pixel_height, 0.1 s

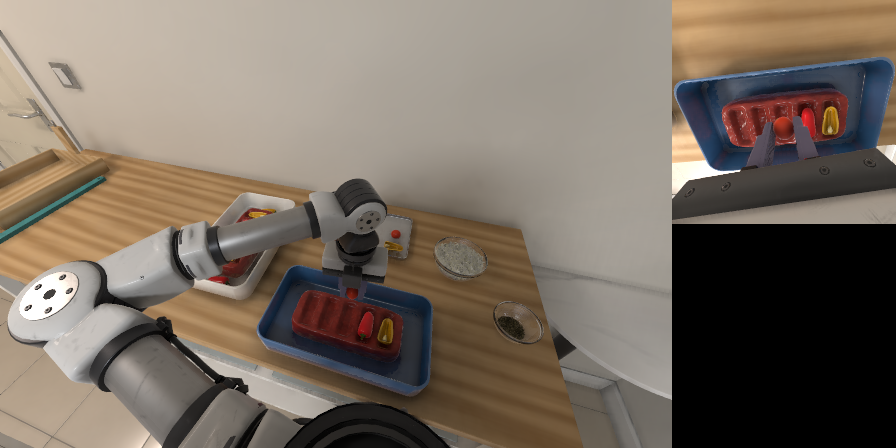R 33 474 308, 0 100 0, 98 1 -18, 26. Base. Head 16 43. Camera 561, 0 68 73, 100 0 0

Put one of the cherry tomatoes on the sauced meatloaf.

R349303076499513499499 B500500500 E500500
